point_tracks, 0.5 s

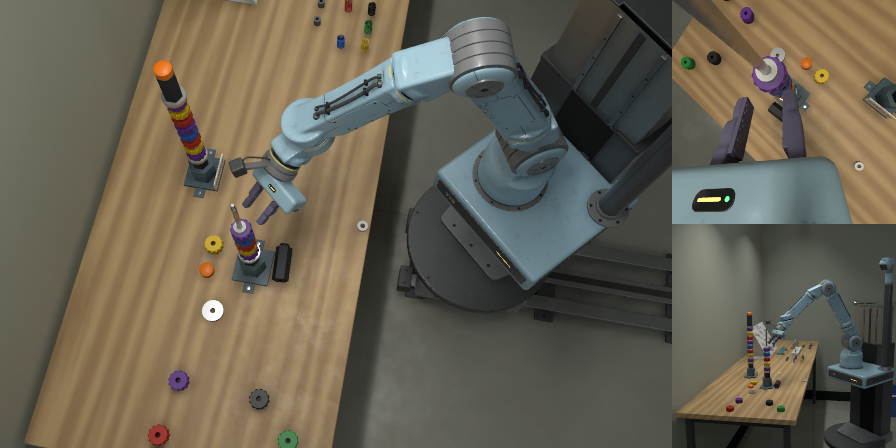R -159 -38 1311, -58 68 46, -64 -72 26, 32. Base. Camera 2211, 1 -34 -94
0: (285.0, 156.4, 1.256)
1: (258.5, 212.8, 1.305)
2: (241.5, 192.7, 1.318)
base: (0.000, 0.000, 0.000)

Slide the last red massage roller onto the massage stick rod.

0: (300.5, 142.7, 1.257)
1: (273.5, 199.6, 1.305)
2: (256.3, 179.6, 1.319)
